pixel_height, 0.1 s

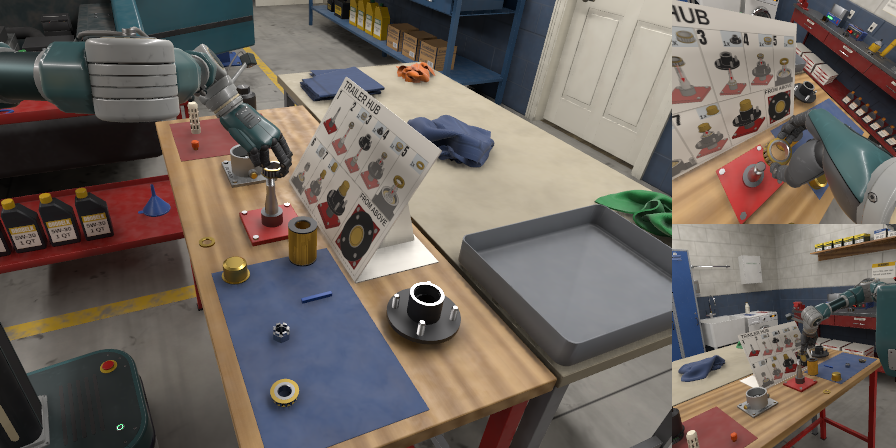R -113 465 875, 15 97 21, 81 0 -58, 37, tips 15 21 124, 24 73 125, 6 73 125, -10 42 56, -22 41 51. Base. Camera 633, 2 57 82, 100 -4 0

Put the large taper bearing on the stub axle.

R268161164500500500485t502519496i499490498m500491497r500500500l501499501 B500500500
